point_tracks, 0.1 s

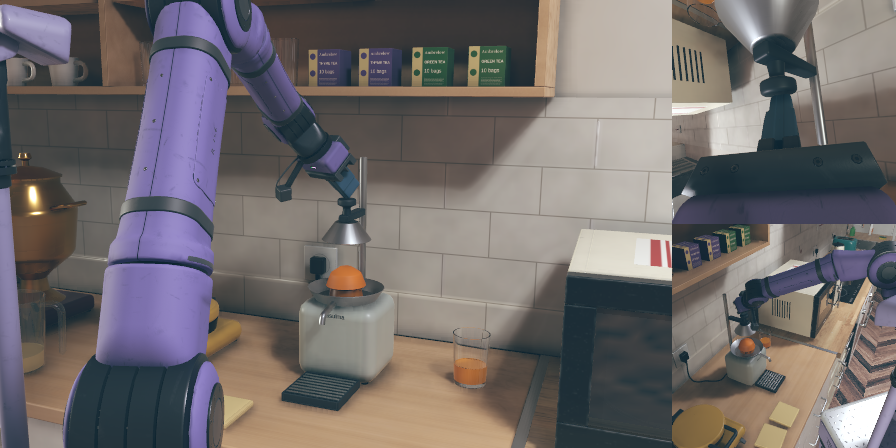R 24 -71 1322, 57 62 55, -60 -14 79, 0. Camera 539, 1 -98 -18
0: (310.4, 142.9, 1.256)
1: (350.7, 186.3, 1.314)
2: (344.2, 185.2, 1.330)

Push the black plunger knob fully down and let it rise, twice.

0: (310.4, 169.9, 1.266)
1: (350.3, 212.1, 1.323)
2: (343.9, 210.8, 1.339)
